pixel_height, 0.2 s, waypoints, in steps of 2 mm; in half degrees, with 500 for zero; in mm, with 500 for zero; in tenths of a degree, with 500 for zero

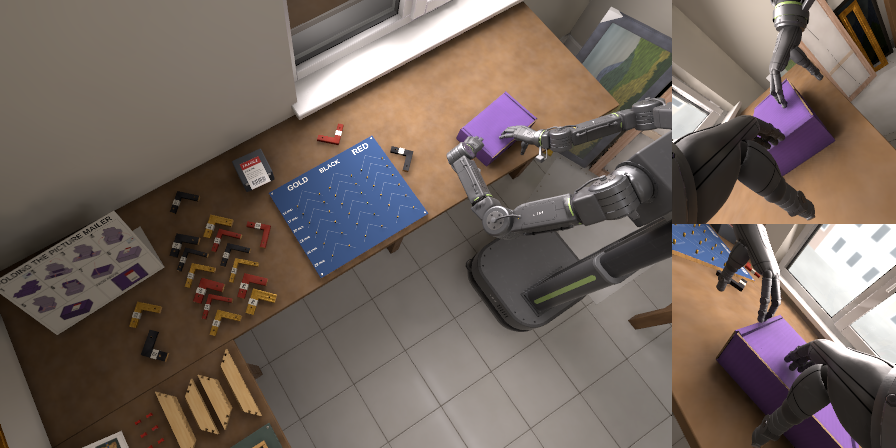R 655 1604 859, -12 99 9, -77 -15 62, 81, tips 13 -11 103, 18 89 104, 3 85 106, -11 90 102, -24 88 85. L 502 1602 818, 10 99 13, -66 16 -73, 81, tips 13 9 104, 18 -85 105, 3 -87 105, -10 -88 102, -23 -86 87. Base. Camera 2444, -1 95 32, 100 1 0

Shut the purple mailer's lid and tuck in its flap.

R516138435499495499490t500508501i500487501m500495499r500492500l500494504 L470147439507488500477t500485501i500512500m500510500r500512500l500509504 B500500500
